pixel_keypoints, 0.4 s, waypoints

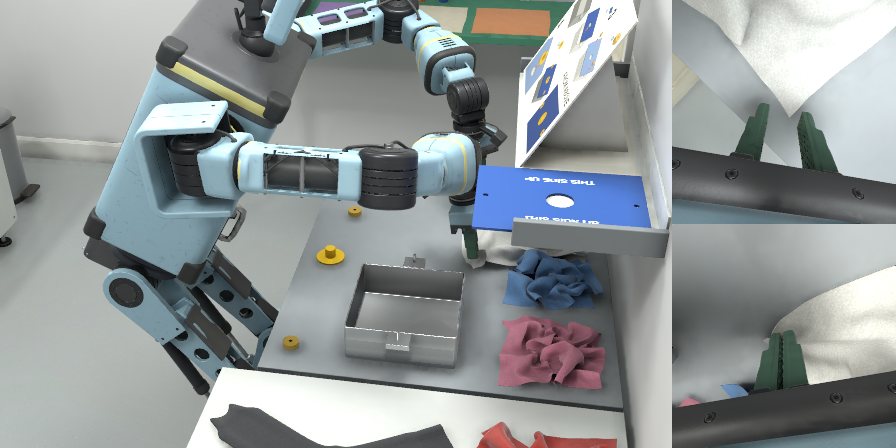R 275 55 1791, 19 86 48, 31 -51 80, 2. L 300 -85 1955, 12 88 46, -90 29 -32, 31. Base. Camera 1041, -2 -84 -53

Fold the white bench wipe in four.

R627461500634544499636534501 L635375501624452505646447500 B500500500
